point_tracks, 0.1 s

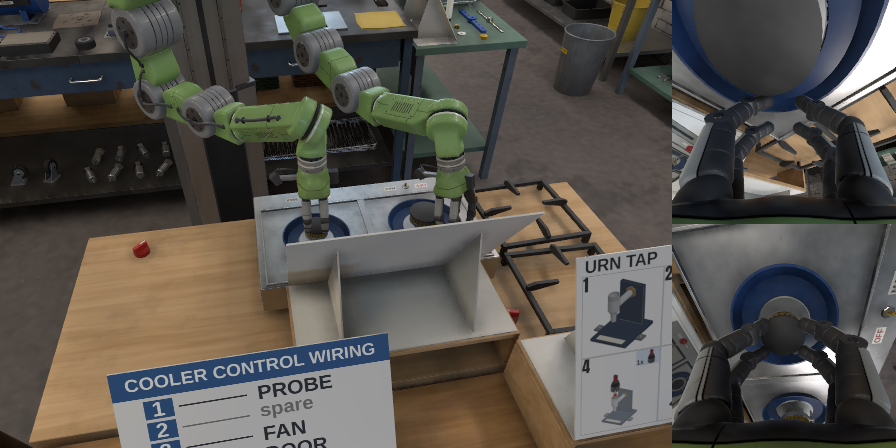R -46 -8 1110, 2 75 66, -9 -65 75, 29, tips 19 -21 146, 18 23 146, -18 25 146, -18 -26 147. L 280 -1 1131, 21 83 52, 61 -53 59, 23, tips 18 19 146, 18 -19 146, -18 -20 147, -18 19 147. Base. Camera 880, -1 -75 -66
0: (312.1, 176.2, 1.031)
1: (315.3, 226.6, 1.091)
2: (314.1, 212.6, 1.128)
3: (0.019, -0.021, 0.146)
4: (0.018, 0.023, 0.146)
5: (-0.018, 0.025, 0.146)
6: (-0.018, -0.026, 0.147)
10: (451.7, 177.1, 1.068)
11: (460.6, 217.8, 1.143)
12: (452.0, 227.6, 1.118)
13: (0.018, 0.019, 0.146)
14: (0.018, -0.019, 0.146)
15: (-0.018, -0.020, 0.147)
16: (-0.018, 0.019, 0.147)
base: (0.000, 0.000, 0.000)

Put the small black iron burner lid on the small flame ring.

0: (312.2, 176.9, 1.031)
1: (315.5, 228.5, 1.089)
2: (314.0, 211.8, 1.132)
3: (0.019, -0.027, 0.147)
4: (0.018, 0.027, 0.146)
5: (-0.018, 0.027, 0.146)
6: (-0.018, -0.027, 0.147)
10: (451.9, 177.4, 1.068)
11: (460.7, 218.0, 1.143)
12: (452.1, 227.8, 1.118)
13: (0.018, 0.020, 0.146)
15: (-0.018, -0.020, 0.146)
16: (-0.018, 0.020, 0.146)
